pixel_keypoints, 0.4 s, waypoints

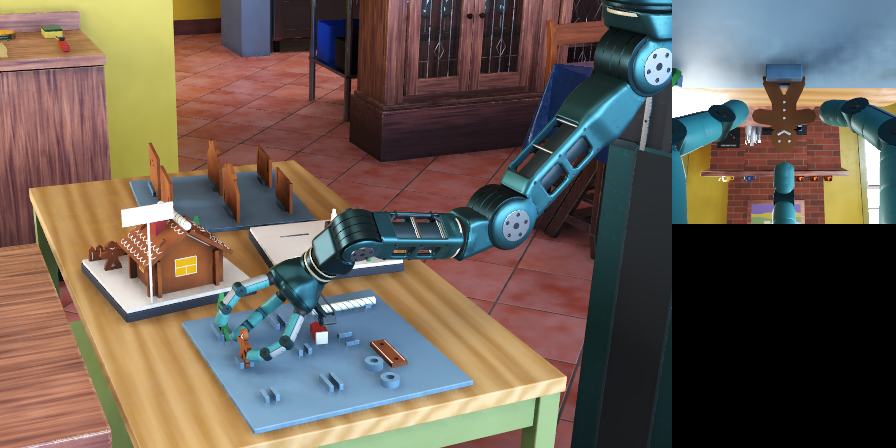R -149 172 1541, -75 66 -11, 10 -5 -99, 64, tips 0 -40 153, 35 20 152, -35 20 153. Base. Camera 783, 2 -93 -36

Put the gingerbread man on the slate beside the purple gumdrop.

R461587500403661498404666502t500505500i497499500m504497500 B500500500
